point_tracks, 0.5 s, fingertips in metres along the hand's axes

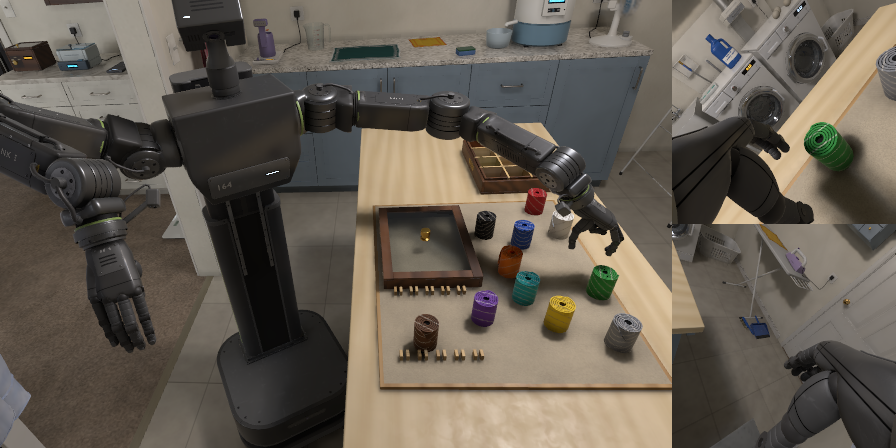R -278 132 625, 7 81 59, 43 51 -75, 81, tips 13 -10 103, 18 89 104, 3 90 105, -11 90 102, -24 88 86. L 551 50 938, 7 81 59, -95 -12 27, 58, tips 12 -4 105, 20 -74 105, 6 -75 105, -8 -34 55, -18 -33 50. Base. Camera 723, -7 -81 -59
0: (111.7, 250.2, 0.554)
1: (139.1, 292.4, 0.662)
2: (146.1, 338.9, 0.587)
3 thumb: (0.013, -0.010, 0.103)
4 index: (0.018, 0.089, 0.104)
5 middle: (0.003, 0.090, 0.105)
6 ring: (-0.011, 0.090, 0.102)
7 little: (-0.024, 0.088, 0.086)
10: (606.3, 199.7, 0.868)
11: (569.9, 243.7, 0.949)
12: (609.8, 248.5, 0.928)
13 thumb: (0.012, -0.004, 0.105)
14 index: (0.020, -0.074, 0.105)
15 middle: (0.006, -0.075, 0.105)
16 ring: (-0.008, -0.034, 0.055)
17 little: (-0.018, -0.033, 0.050)
base: (0.000, 0.000, 0.000)

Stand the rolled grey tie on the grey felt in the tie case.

0: (111.9, 249.9, 0.554)
1: (139.3, 292.2, 0.662)
2: (146.3, 338.7, 0.587)
10: (606.3, 199.6, 0.868)
11: (569.9, 243.6, 0.949)
12: (610.0, 248.5, 0.928)
15 middle: (0.005, -0.074, 0.105)
16 ring: (-0.008, -0.034, 0.056)
17 little: (-0.017, -0.033, 0.049)
base: (0.015, -0.008, 0.000)
